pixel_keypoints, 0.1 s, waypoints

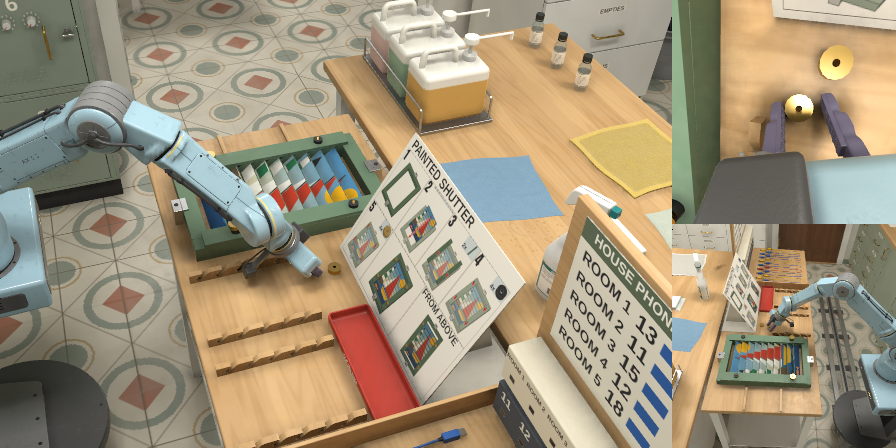R -65 73 1575, 39 42 82, 62 53 -57, 37. Base. Camera 1968, 2 -74 -67

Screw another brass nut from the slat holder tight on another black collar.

R441516499464548493470556506 B500500500
